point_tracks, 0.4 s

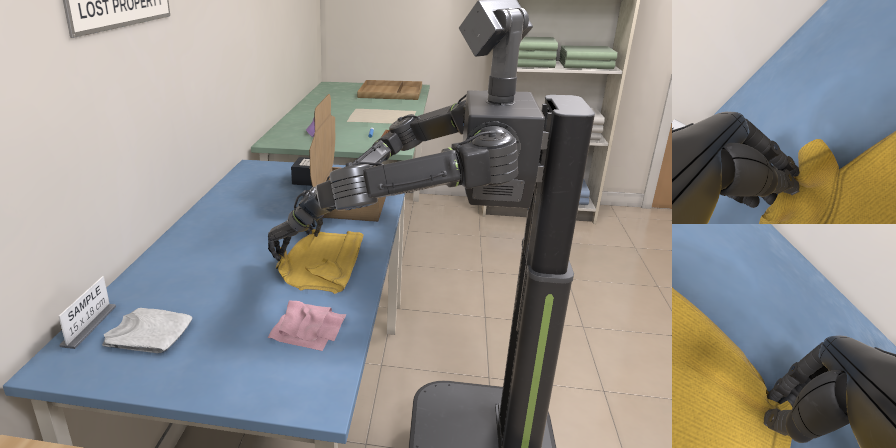R -75 29 1843, 0 91 42, -95 -13 29, 6, tips 12 28 105, 18 45 106, 3 47 105, -11 46 102, -24 47 92. L -157 85 1643, -6 90 43, 98 13 -14, 0, tips 11 -37 105, 19 -43 106, 2 -41 105, -11 -38 102, -23 -40 92. Base. Camera 821, -1 -91 -42
0: (310.7, 197.1, 1.793)
1: (315.1, 232.5, 1.840)
2: (307.6, 231.4, 1.847)
3: (0.012, 0.028, 0.105)
4: (0.018, 0.045, 0.106)
5: (0.003, 0.047, 0.105)
6: (-0.011, 0.046, 0.102)
7: (-0.024, 0.047, 0.092)
10: (280.3, 214.8, 1.591)
11: (283.0, 253.6, 1.642)
12: (276.2, 252.6, 1.645)
13: (0.011, -0.037, 0.105)
14: (0.019, -0.043, 0.106)
15: (0.002, -0.041, 0.105)
16: (-0.011, -0.038, 0.102)
17: (-0.023, -0.040, 0.092)
base: (0.000, 0.000, 0.000)

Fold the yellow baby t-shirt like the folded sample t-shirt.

0: (311.8, 198.0, 1.793)
1: (315.4, 233.2, 1.841)
2: (309.5, 232.4, 1.847)
3: (0.013, 0.034, 0.104)
4: (0.018, 0.040, 0.104)
5: (0.003, 0.038, 0.105)
6: (-0.011, 0.038, 0.103)
7: (-0.023, 0.040, 0.092)
10: (280.1, 214.9, 1.592)
11: (282.9, 253.6, 1.642)
12: (276.1, 252.6, 1.645)
13: (0.019, -0.076, 0.081)
14: (0.015, -0.019, 0.093)
15: (0.005, -0.029, 0.099)
